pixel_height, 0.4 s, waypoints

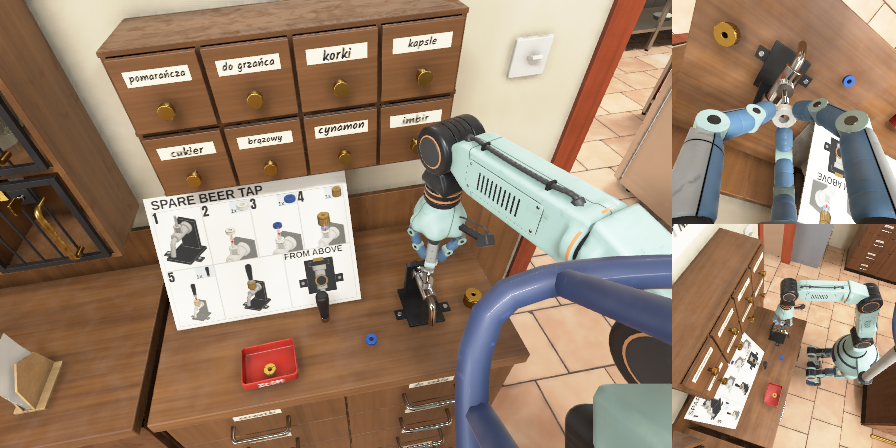R 147 563 478, 0 100 0, -98 0 -19, 19, tips 0 -17 146, 15 9 146, -16 9 146. Base. Camera 746, -4 69 72, 100 6 0

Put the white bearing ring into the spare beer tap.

R430259176500500501485t500503499i496498499m504498499
